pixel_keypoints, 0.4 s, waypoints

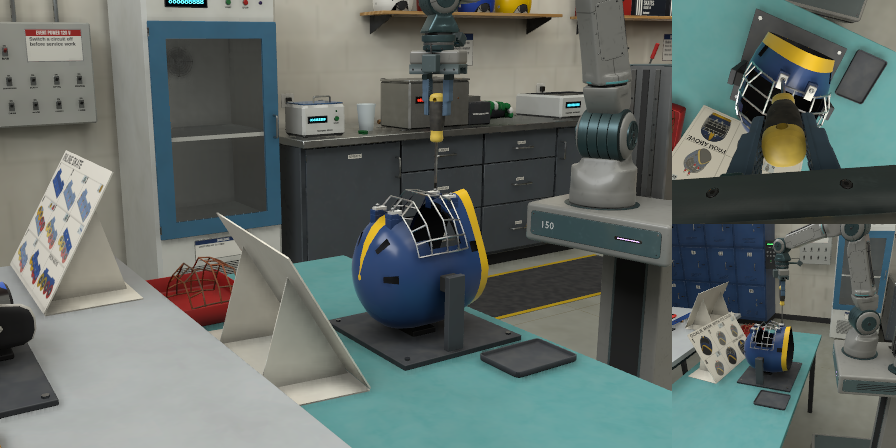R 212 -239 1595, 1 98 22, 84 11 -53, 31. Base. Camera 1331, -1 -98 -22

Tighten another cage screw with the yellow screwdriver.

R601239499594326502606327497
